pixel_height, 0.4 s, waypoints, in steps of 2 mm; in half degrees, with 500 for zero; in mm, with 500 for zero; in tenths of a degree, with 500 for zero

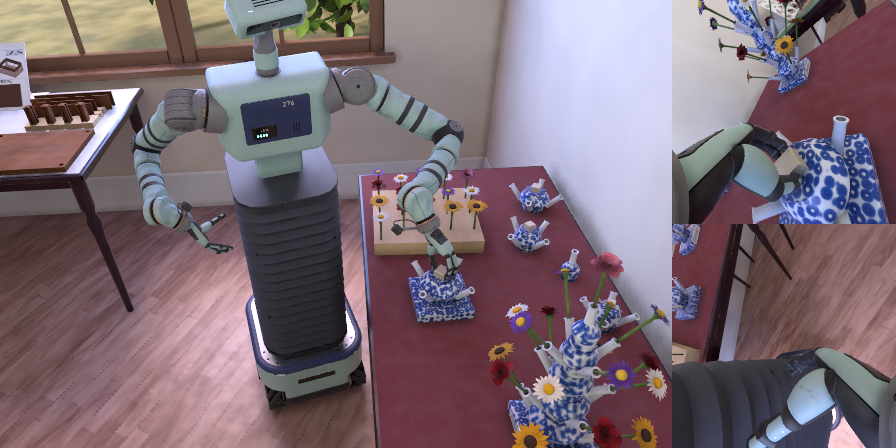R -386 963 1261, 79 23 56, 13 84 -53, 81, tips 13 -10 103, 18 89 104, 3 90 105. L 219 968 1060, 1 100 -1, -72 2 69, 26, tips 14 -27 103, 21 -65 106, 5 -65 106. Base. Camera 1781, -4 60 80, 100 6 0

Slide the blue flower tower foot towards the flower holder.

R225231409500500500500 L431264406502502501486t502478490i497522495m499521493 B500500499
